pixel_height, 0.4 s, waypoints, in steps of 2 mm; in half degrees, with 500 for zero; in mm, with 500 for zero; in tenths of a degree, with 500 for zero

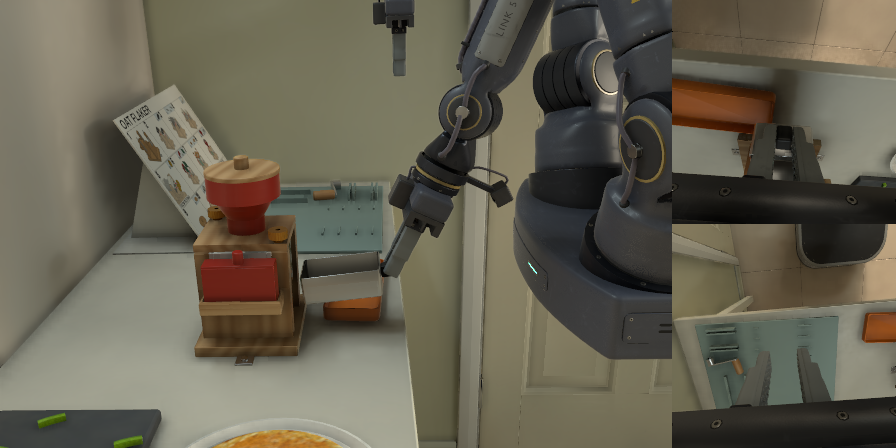R 107 165 1250, 0 100 0, -4 0 -100, 25. L 63 369 847, -44 90 1, -4 -1 -100, 15. Base. Camera 1304, -1 34 94, 100 4 0

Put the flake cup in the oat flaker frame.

R398067570500500499500 L392282453501500500494 B500500500
